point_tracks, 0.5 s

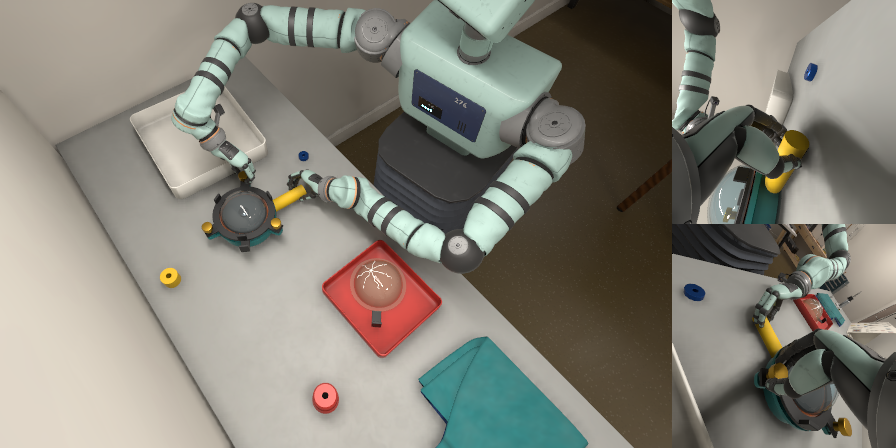R -240 -128 1083, -1 48 88, 85 47 -25, 22, tips 13 23 105, 18 57 106, 4 57 106. L -102 -87 1137, -54 41 73, 56 83 -5, 25, tips 11 -20 104, 17 -58 105, 2 -58 105. Base. Camera 979, 1 -48 -88
0: (232.8, 143.4, 0.978)
1: (235.9, 170.0, 1.088)
2: (248.7, 177.0, 1.078)
3: (0.013, 0.023, 0.105)
4: (0.018, 0.057, 0.106)
5: (0.004, 0.057, 0.106)
10: (320.3, 168.7, 1.049)
11: (302.1, 198.0, 1.136)
12: (292.8, 184.2, 1.138)
13: (0.011, -0.020, 0.104)
14: (0.017, -0.058, 0.105)
15: (0.002, -0.058, 0.105)
base: (0.000, 0.000, 0.000)

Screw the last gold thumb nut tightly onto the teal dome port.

0: (232.6, 143.5, 0.978)
1: (240.8, 170.1, 1.089)
2: (243.6, 177.0, 1.078)
3: (0.014, 0.039, 0.100)
4: (0.017, 0.045, 0.102)
5: (0.003, 0.050, 0.103)
10: (320.1, 168.8, 1.050)
11: (300.5, 195.9, 1.137)
12: (294.2, 186.8, 1.138)
13: (0.021, -0.071, 0.068)
14: (0.016, -0.020, 0.082)
15: (0.005, -0.033, 0.092)
